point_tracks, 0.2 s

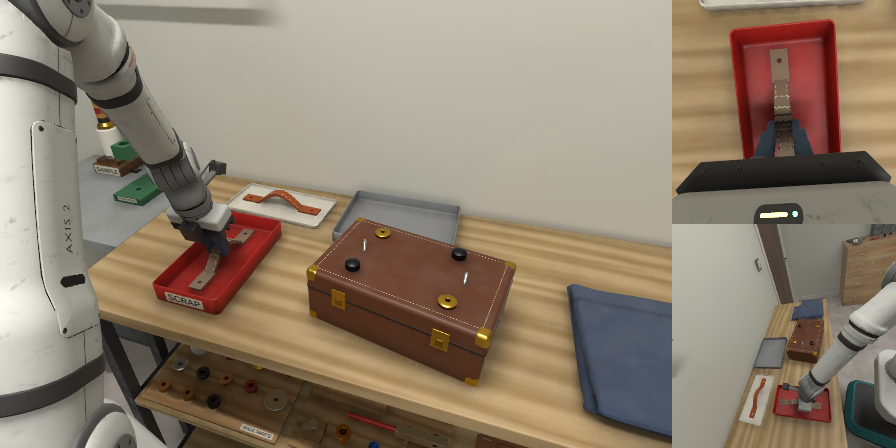R -241 49 852, 11 64 76, 94 17 -28, 21. Camera 1355, -1 -83 -56
0: (195.1, 207.5, 0.761)
1: (208.1, 245.2, 0.858)
2: (225.5, 248.9, 0.847)

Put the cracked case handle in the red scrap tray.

0: (195.8, 210.5, 0.765)
1: (213.0, 248.6, 0.859)
2: (221.5, 250.4, 0.853)
